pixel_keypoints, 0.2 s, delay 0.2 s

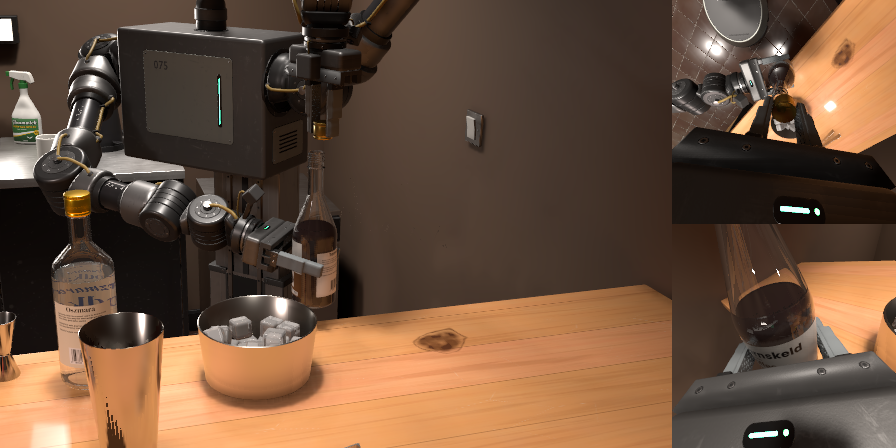R -20 59 1301, 92 30 -24, -33 30 -89, 71. L -20 -150 1236, -3 94 33, 72 25 -65, 30. Camera 582, 3 -95 -32

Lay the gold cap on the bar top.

R421518500495539497478564504 L552230503553350511543347495
